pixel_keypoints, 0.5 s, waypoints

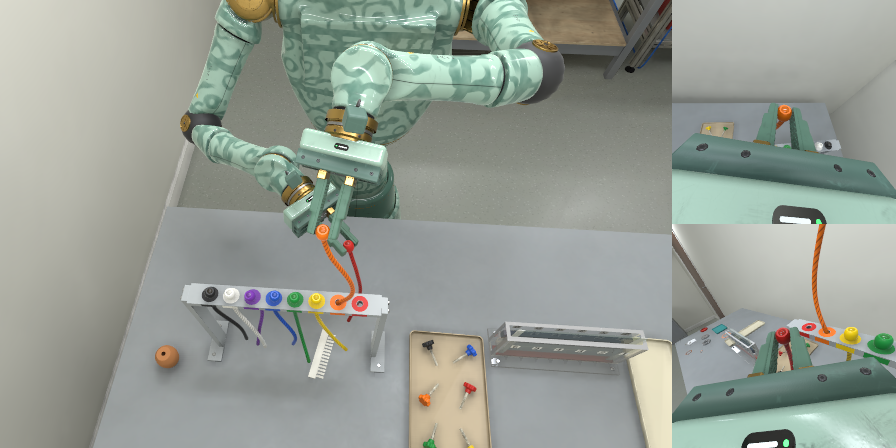R 19 39 836, 65 71 -27, -75 57 -33, 18. L -16 5 599, -25 97 4, -95 -25 17, 18. Base. Camera 1109, 0 -51 -86

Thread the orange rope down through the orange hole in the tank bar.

R469463500513524496506534503 L473364528445488524458494530
